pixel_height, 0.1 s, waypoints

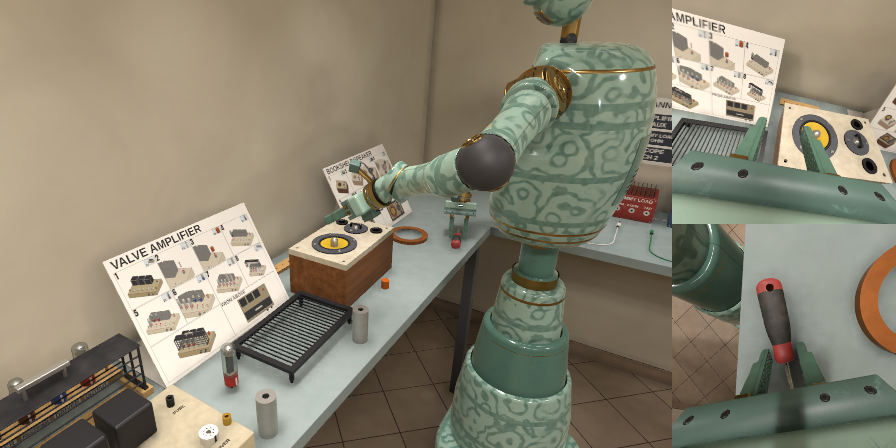R 438 720 1565, -9 94 -33, -96 1 29, 35. L 2 453 1100, -68 57 46, 55 0 83, 48. Base. Camera 735, 0 40 92, 100 0 0

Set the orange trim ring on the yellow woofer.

R458211096500500501500 L335214282501501500500 B500500500
